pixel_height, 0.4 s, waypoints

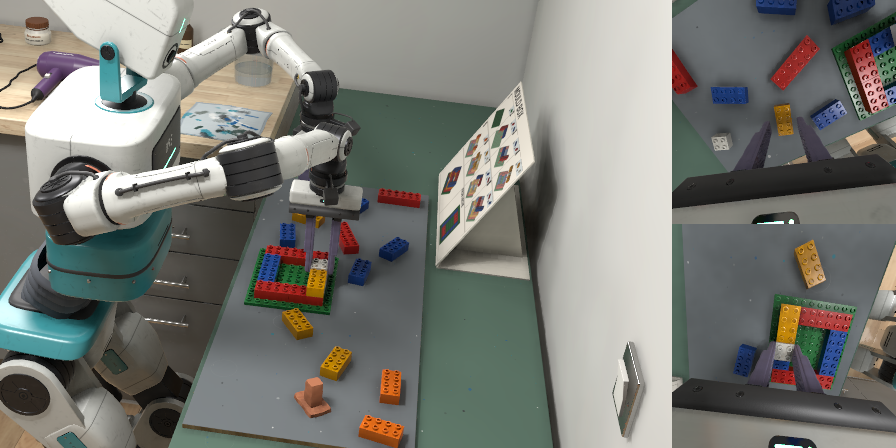R 55 969 1522, 0 100 0, -100 0 8, 30. L 30 963 1764, 0 100 0, -42 0 -91, 48. Base. Camera 1024, 4 50 87, 100 -9 0

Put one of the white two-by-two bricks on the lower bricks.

R319267048500500500490 L309199061 B500500500
